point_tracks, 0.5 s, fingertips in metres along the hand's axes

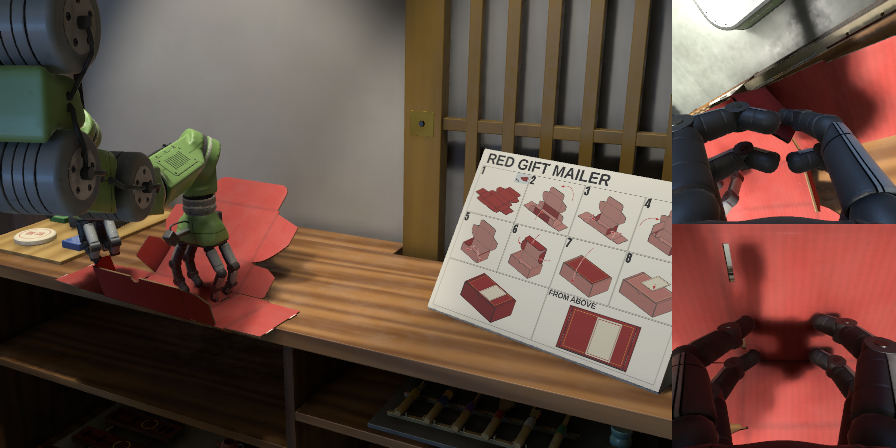R -241 118 1454, 2 95 32, -86 -15 49, 51, tips 18 -33 147, 18 34 147, -18 33 146, -18 -32 147. L -438 76 1479, 14 97 21, -49 -12 87, 0, tips 1 1 147, 18 -11 108, -18 -11 108, -18 11 108. Base. Camera 572, -2 -95 -31
0: (200.2, 225.3, 1.415)
1: (220.3, 290.2, 1.436)
2: (190.2, 282.9, 1.471)
3 thumb: (0.018, -0.033, 0.147)
4 index: (0.018, 0.034, 0.147)
5 middle: (-0.018, 0.033, 0.146)
6 ring: (-0.018, -0.032, 0.147)
10: (89.2, 201.5, 1.453)
11: (101.2, 262.6, 1.487)
12: (103.6, 264.3, 1.470)
13 thumb: (0.001, 0.001, 0.147)
14 index: (0.018, -0.011, 0.108)
15 middle: (-0.018, -0.011, 0.108)
16 ring: (-0.018, 0.011, 0.108)
base: (0.000, 0.000, 0.000)

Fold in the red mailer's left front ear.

0: (199.3, 234.1, 1.416)
1: (221.8, 299.3, 1.435)
2: (187.8, 291.1, 1.474)
3 thumb: (0.018, -0.035, 0.147)
4 index: (0.018, 0.042, 0.149)
6 ring: (-0.018, -0.033, 0.147)
10: (116.6, 208.7, 1.429)
11: (120.9, 271.7, 1.459)
12: (122.5, 273.9, 1.441)
13 thumb: (0.000, -0.001, 0.146)
15 middle: (-0.018, -0.012, 0.108)
